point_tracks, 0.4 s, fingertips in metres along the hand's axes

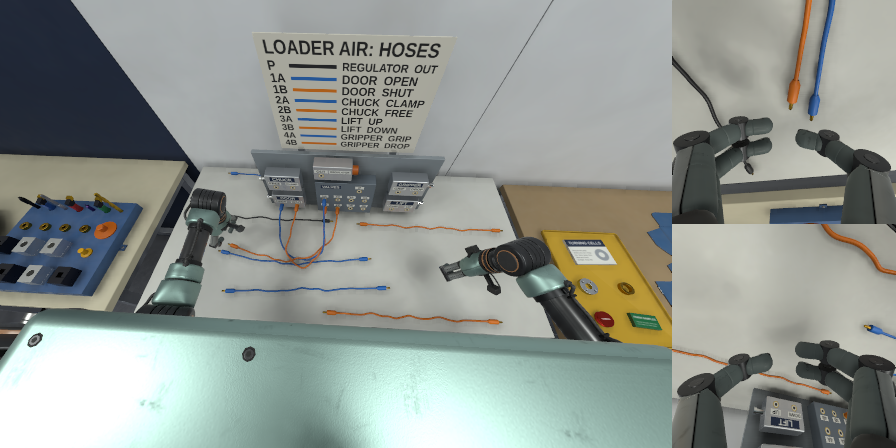R 357 132 688, -11 28 95, -90 37 -21, 22, tips 0 -20 129, 12 19 130, -12 19 130. L -402 41 811, -25 43 87, -29 83 -49, 22, tips 0 20 129, 12 -19 131, -12 -19 131. Base. Camera 787, 0 -50 -86
0: (479.8, 261.6, 0.573)
1: (456.8, 263.3, 0.692)
2: (446.0, 268.9, 0.683)
3 thumb: (0.000, -0.020, 0.129)
4 index: (0.012, 0.019, 0.130)
5 middle: (-0.012, 0.019, 0.130)
10: (217.2, 219.9, 0.707)
11: (220.9, 239.4, 0.801)
12: (227.1, 229.5, 0.821)
13 thumb: (0.000, 0.020, 0.129)
14 index: (0.012, -0.019, 0.131)
15 middle: (-0.012, -0.019, 0.131)
base: (0.000, 0.000, 0.000)

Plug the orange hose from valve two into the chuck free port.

0: (480.0, 261.7, 0.573)
1: (457.0, 263.3, 0.692)
2: (446.1, 269.0, 0.683)
5 middle: (-0.012, 0.019, 0.131)
10: (226.4, 231.4, 0.732)
11: (229.5, 248.3, 0.828)
12: (235.8, 238.7, 0.848)
15 middle: (-0.012, -0.020, 0.131)
